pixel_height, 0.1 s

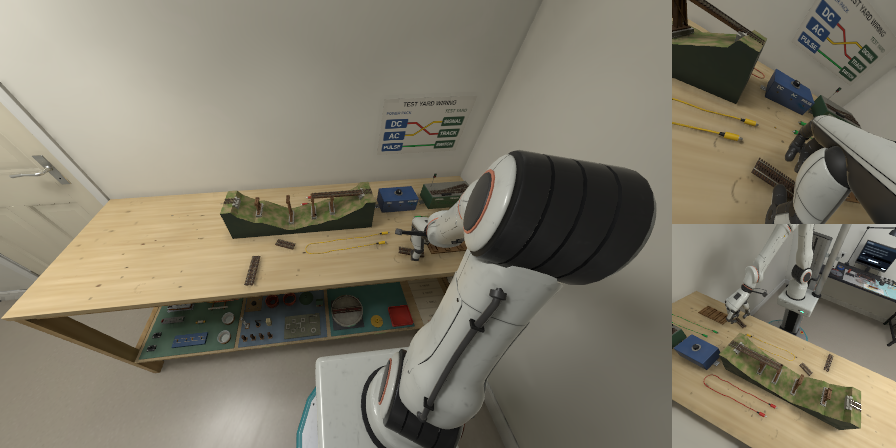R 300 696 543, 0 100 1, 22 -1 97, 26, tips 24 33 155, 24 100 156, 9 61 105, -14 58 94, -30 55 85. Base. Camera 726, 0 72 70, 100 0 0

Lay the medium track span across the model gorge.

R411249020t500500501m500500500l500500500 B500500500
